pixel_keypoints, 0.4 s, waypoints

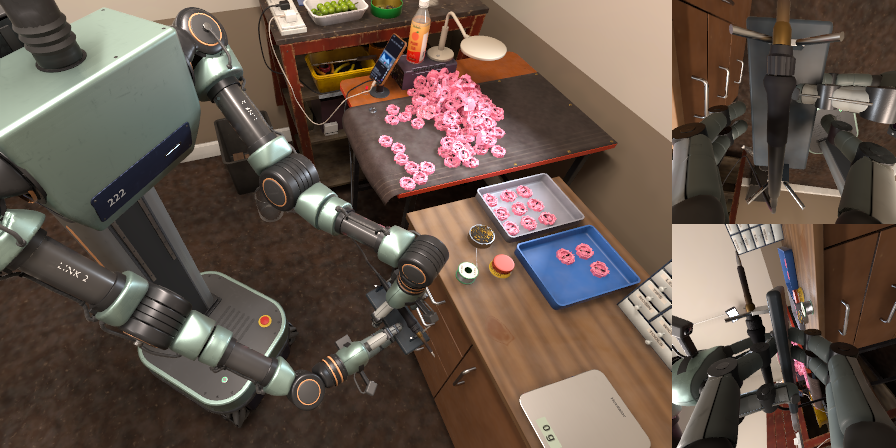R 131 235 871, 83 -40 39, -17 47 86, 6, tips 0 -12 145, 12 11 146, -12 13 146. L 133 198 888, -10 57 82, -84 39 -38, 83, tips 0 51 146, 12 -50 147, -12 -50 147. Camera 1605, -1 -62 -79

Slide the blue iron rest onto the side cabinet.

R514699499560654502556657496t500521489i500485494m500479490 L569594501544640508569618493t500488500i500513500m500514500
